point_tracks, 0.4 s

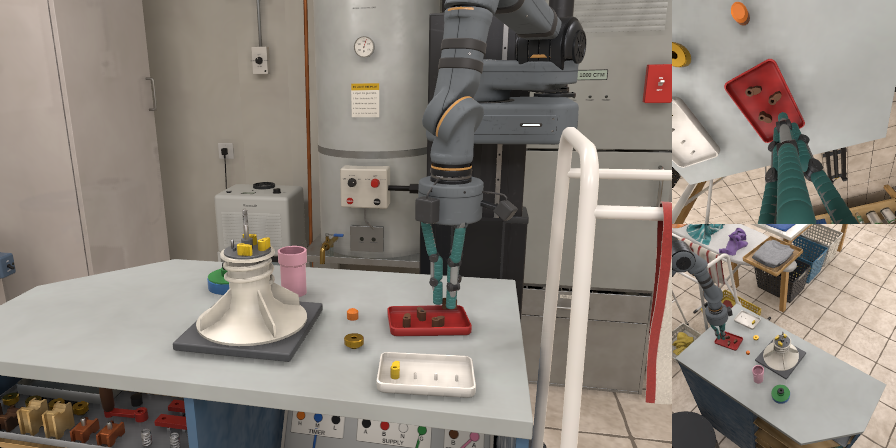R 184 122 984, 2 96 27, -26 -26 93, 13. Camera 436, -2 -96 -28
0: (448.3, 227.1, 0.951)
1: (450.4, 300.2, 0.968)
2: (441.7, 292.7, 0.999)

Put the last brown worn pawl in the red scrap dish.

0: (447.4, 239.5, 0.956)
1: (449.1, 311.6, 0.975)
2: (441.4, 304.5, 1.003)
